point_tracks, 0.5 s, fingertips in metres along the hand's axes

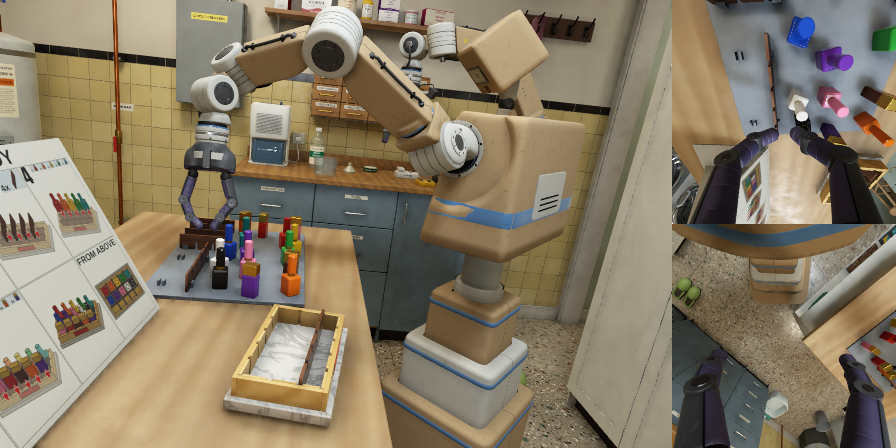R 180 -237 1203, -10 96 27, -68 13 -72, 126, tips 0 -74 146, 0 74 147. L -242 -2 817, -9 99 8, 99 8 8, 12, tips 0 15 146, 0 -14 146. Base. Camera 1223, 10 -96 -27
0: (406.9, 91.8, 1.170)
1: (415.0, 137.3, 1.256)
2: (384.6, 136.9, 1.151)
3 thumb: (0.000, -0.074, 0.146)
4 index: (0.000, 0.074, 0.147)
10: (209.6, 157.2, 0.808)
11: (214.3, 222.4, 0.819)
12: (196.9, 221.0, 0.816)
13 thumb: (0.000, 0.015, 0.146)
14 index: (0.000, -0.014, 0.146)
base: (0.000, 0.000, 0.000)

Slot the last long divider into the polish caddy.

0: (407.0, 91.7, 1.170)
1: (415.1, 137.2, 1.255)
2: (384.7, 136.7, 1.150)
10: (203.2, 175.2, 0.840)
11: (207.1, 237.7, 0.849)
12: (190.4, 236.4, 0.846)
14 index: (0.000, -0.013, 0.146)
